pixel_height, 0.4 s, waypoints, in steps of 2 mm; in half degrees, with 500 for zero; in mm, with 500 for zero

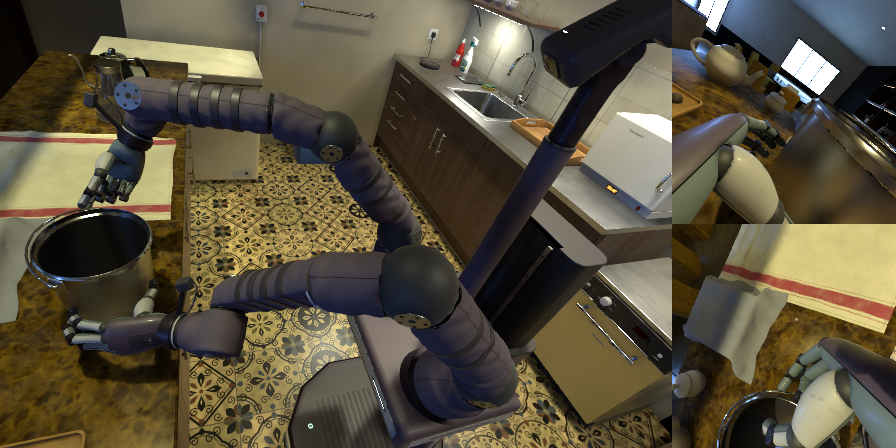R -408 506 556, -23 46 -86, -40 76 51, 21, tips 15 16 139, 15 69 141, 6 35 80, -9 32 70, -22 32 63. L -320 621 426, -64 31 70, 74 0 67, 114, tips 15 31 134, 21 -105 141, 4 -112 139, -13 -103 136, -28 -105 120. Camera 1690, 12 64 76, 98 -18 0

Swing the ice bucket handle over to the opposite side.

R085211583494504491507t500495500i500504500m500500500r500500500l500500500 L113298534t500499500i500501500m500500500r500500500l500500500
